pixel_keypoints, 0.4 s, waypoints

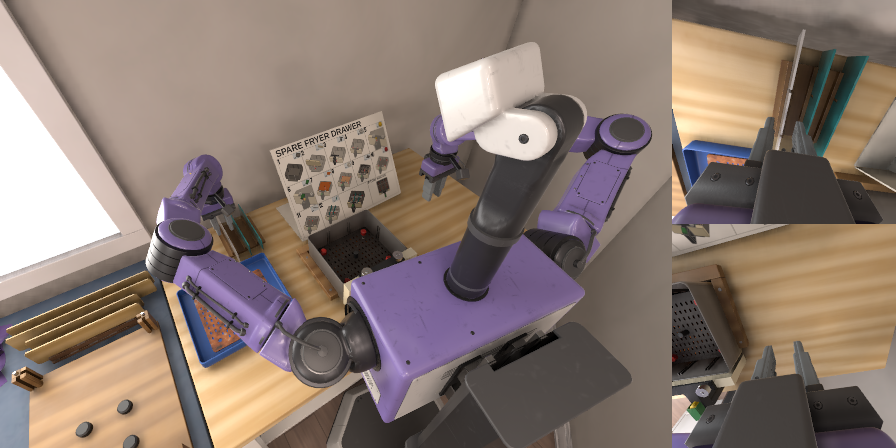R 280 -90 947, 1 69 73, 84 -39 37, 28. L -341 10 985, 1 69 72, 84 -39 37, 28. Base. Camera 796, -1 -69 -72

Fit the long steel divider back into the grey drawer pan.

R603402500 L379468536396506532382515533 B500500500
